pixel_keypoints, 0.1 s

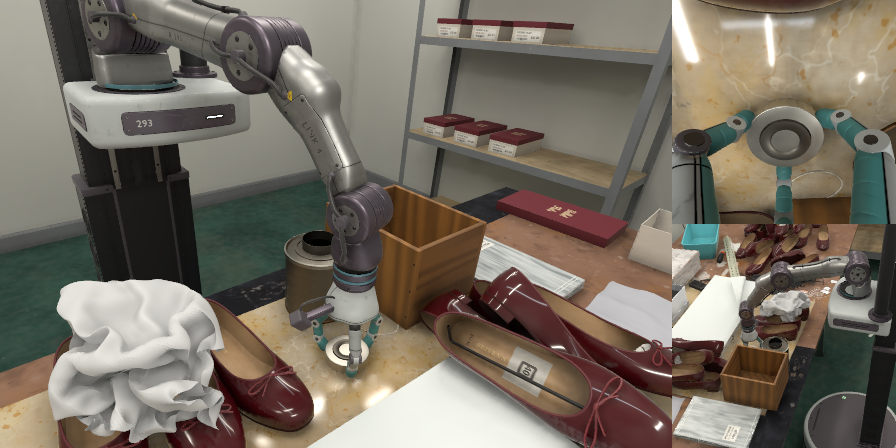R 18 190 616, -5 89 44, -11 -45 89, 58, tips 0 -35 123, 32 18 123, -31 18 123. Camera 455, 5 -90 -44

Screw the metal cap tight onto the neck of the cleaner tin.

R517568481515694493508650473t500532486i460477476m538478477
